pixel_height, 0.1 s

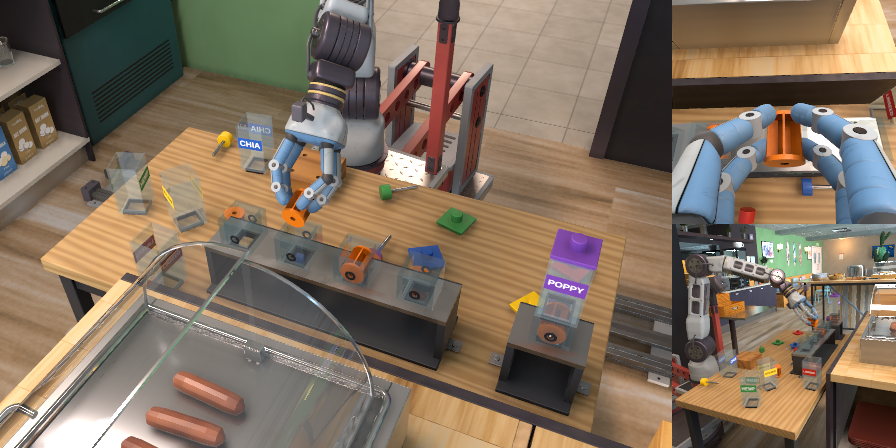R -67 648 814, -27 74 -61, -91 1 41, 12, tips 18 -14 147, 18 14 147, -18 18 148, -18 -18 148. Base. Camera 865, -1 65 76, 100 1 0

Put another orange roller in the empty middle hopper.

R294206207499500501499t500499499i500500500m500475488r500525488 B500500500
